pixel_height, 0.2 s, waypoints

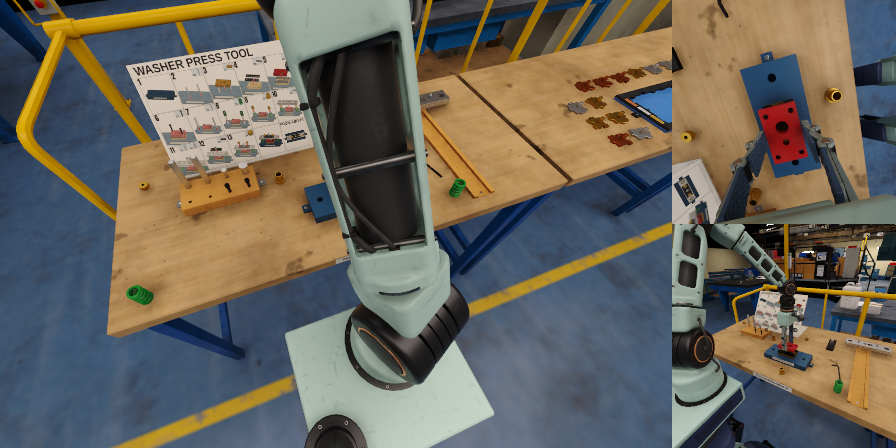R 47 527 488, 0 100 1, 35 1 -94, 57. Base. Camera 625, 0 85 53, 100 0 0

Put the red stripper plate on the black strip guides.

R353172096499500500490
